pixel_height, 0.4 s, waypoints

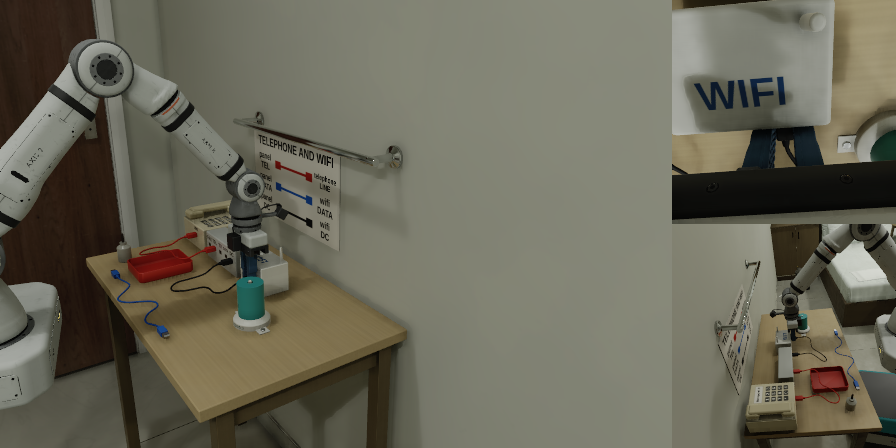R -199 551 1186, 0 100 0, 59 0 -81, 14. Base. Camera 598, 0 33 94, 100 -1 0

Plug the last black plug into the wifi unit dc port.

R248276047500500500510 B500500500
